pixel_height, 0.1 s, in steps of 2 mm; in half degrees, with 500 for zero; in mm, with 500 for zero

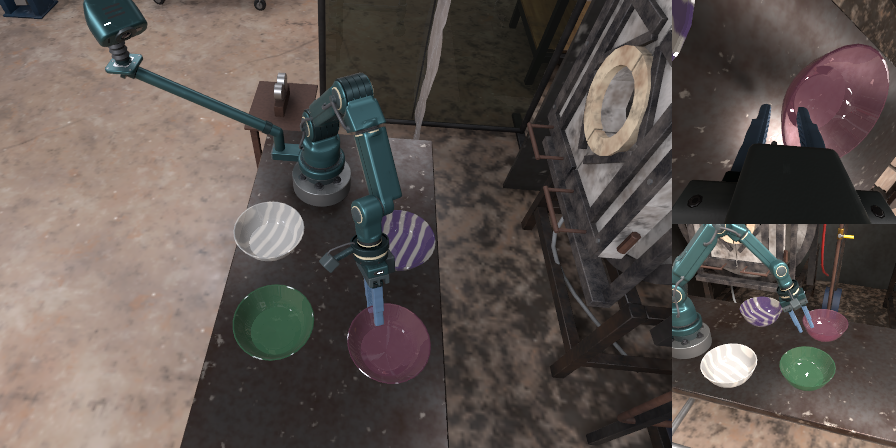R 87 793 369, 12 92 -39, 26 -40 -88, 30. Camera 1480, 1 80 59, 100 -1 0

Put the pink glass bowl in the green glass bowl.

R374311343500500500473
